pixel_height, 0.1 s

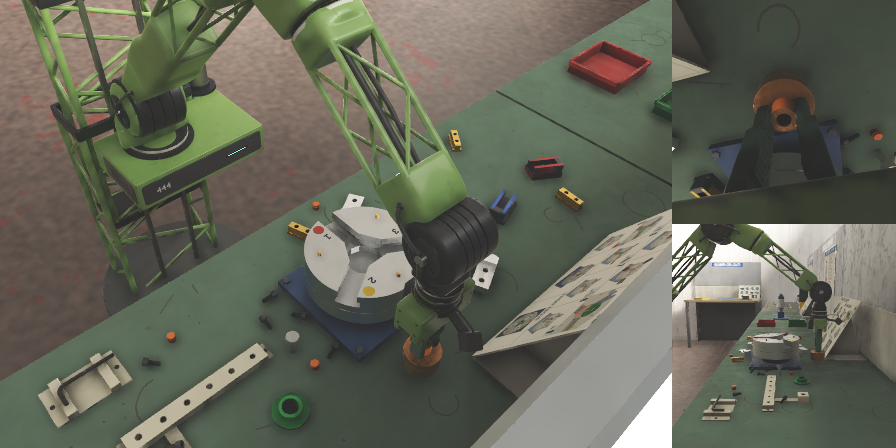R 152 773 490, 0 100 0, -74 0 -67, 22. Base. Camera 838, 2 72 70, 100 -2 0

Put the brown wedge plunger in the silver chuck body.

R423345070500500500479
